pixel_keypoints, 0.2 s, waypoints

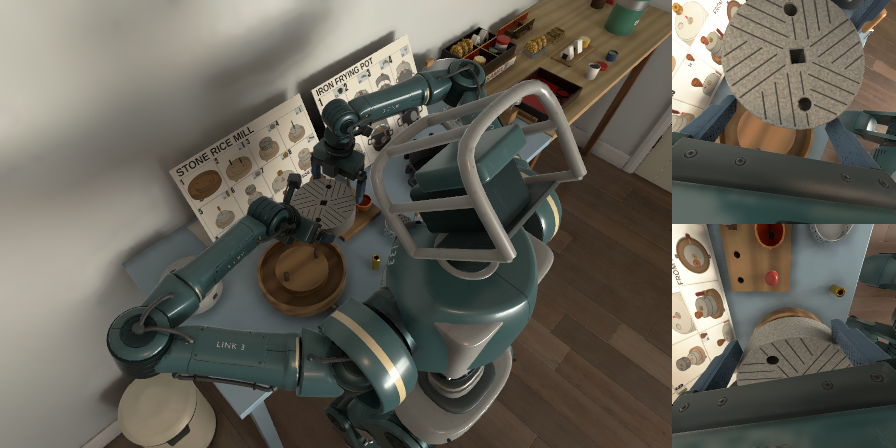R 4 -86 1076, -2 64 77, 84 43 -33, 110. L -63 6 1022, 31 10 95, 84 43 -32, 110. Base. Camera 1032, 1 -60 -80

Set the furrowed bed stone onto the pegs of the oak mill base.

R499412495477449497516490489 L440502515485532505448488512 B500500500
